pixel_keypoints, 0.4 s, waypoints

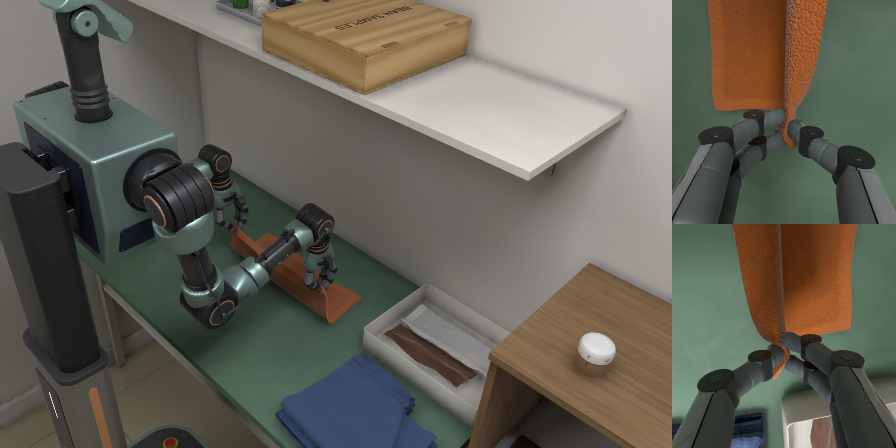R -41 159 1700, 4 70 71, 70 -53 48, 0, tips 0 -8 146, 12 5 148, -12 6 146. L -298 3 1903, 14 76 63, -70 53 -48, 0, tips 0 11 146, 12 -7 146, -12 -5 147. Base. Camera 1243, 4 -81 -58

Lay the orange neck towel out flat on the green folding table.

R467579501467626500472620500t500521489i500482491m500487494 L377484501384534500389528500t500478489i500515493m500516492 B500500500
